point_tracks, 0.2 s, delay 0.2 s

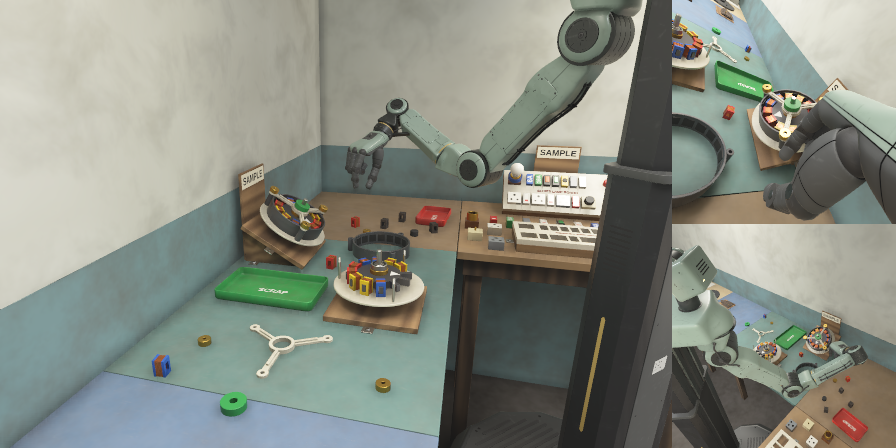R 81 -125 1417, -16 97 17, -75 0 -66, 19, tips 20 29 149, 20 83 150, 8 52 89, -13 48 79. Base. Camera 512, 0 -95 -32
0: (368.4, 142.3, 1.397)
1: (366.3, 182.3, 1.430)
2: (357.1, 181.6, 1.404)
3: (0.020, 0.029, 0.149)
4: (0.020, 0.083, 0.150)
5: (0.008, 0.052, 0.089)
6: (-0.013, 0.048, 0.079)
base: (0.000, 0.000, 0.000)

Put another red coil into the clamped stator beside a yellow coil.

0: (363.1, 138.3, 1.472)
1: (360.7, 176.4, 1.506)
2: (352.3, 175.5, 1.479)
3: (0.019, 0.030, 0.149)
4: (0.019, 0.083, 0.150)
6: (-0.014, 0.049, 0.079)
